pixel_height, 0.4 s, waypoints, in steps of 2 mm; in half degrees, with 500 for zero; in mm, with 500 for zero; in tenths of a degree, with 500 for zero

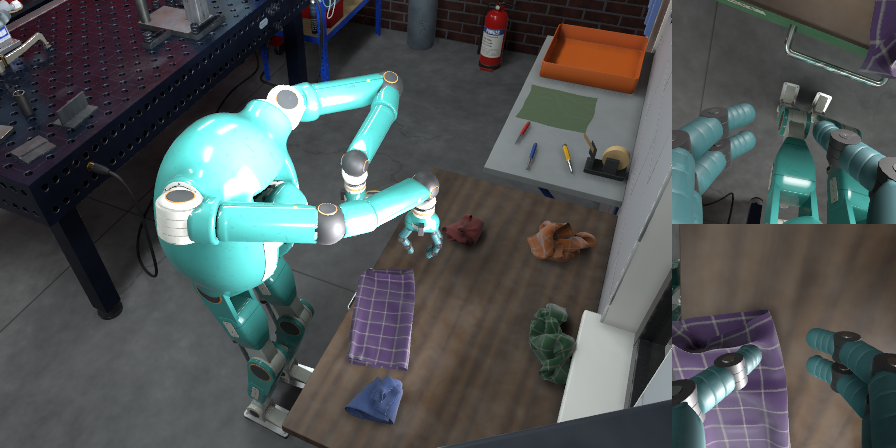R 183 1192 1102, 1 100 0, 98 -1 -18, 33, tips 0 -26 146, 12 25 147, -12 25 146. L 8 1208 1226, 0 100 1, -18 1 -98, 43, tips 0 31 146, 12 -29 147, -12 -29 147. Base. Camera 2078, -3 70 71, 100 4 0

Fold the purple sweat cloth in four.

R416254434500497500486t500511496i500492498m500492498 L355224435500500500499t500500500i500500500m500501500 B500500500
